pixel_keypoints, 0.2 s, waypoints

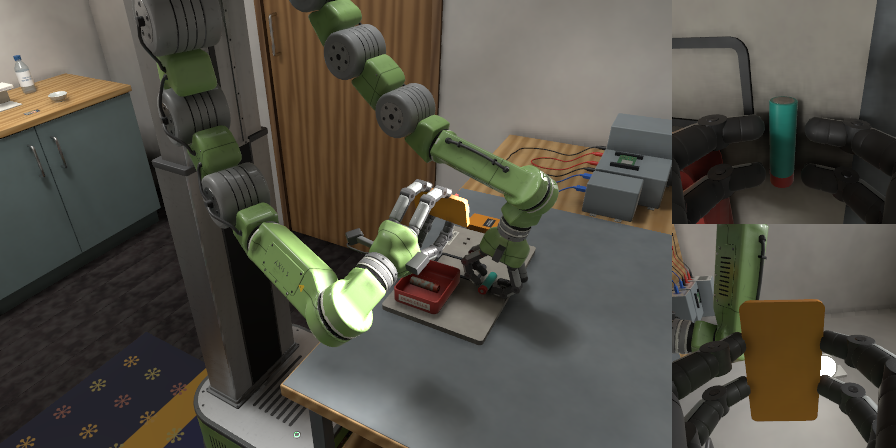R 165 -29 864, 64 -62 46, -23 -72 -65, 47, tips 19 -32 145, 18 31 145, -18 31 145, -18 -32 145. L 326 130 1141, -14 76 63, 80 46 -38, 25, tips 18 20 130, 18 -21 131, -18 -20 130, -18 20 130. Base. Camera 750, -6 -85 -53

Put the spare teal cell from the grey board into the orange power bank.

R556542500602489494598454506t500547475i501439456m501439456r501562457 L668527500658596501642582499t500495500i500504500m500504500r500497500 B500500500
